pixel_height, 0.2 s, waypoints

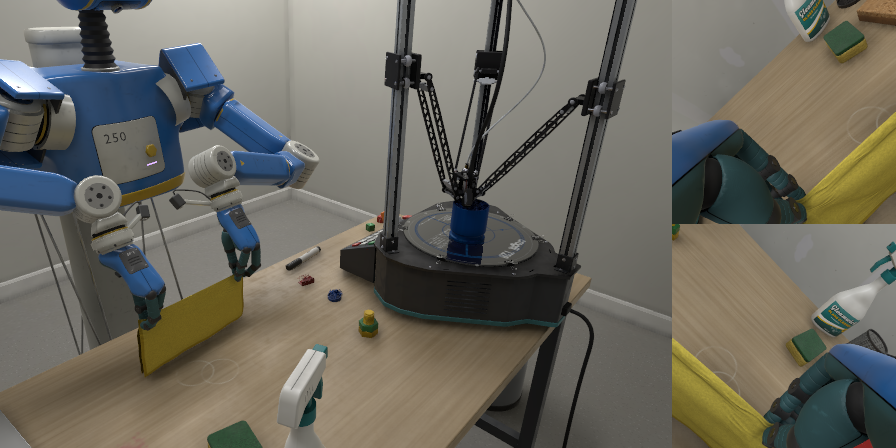R -319 514 726, -11 99 8, 77 13 -62, 0, tips 15 38 124, 22 49 125, 7 51 125. L -188 515 892, -10 99 8, -78 -13 61, 0, tips 15 -38 125, 22 -50 126, 3 -47 124. Base. Camera 644, 1 41 91, 100 -2 0

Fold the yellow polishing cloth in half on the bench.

R158336105498500498501t504531485i496480489m499490494 L249288105497500497500t505466483i496523488m502509495 B500500500
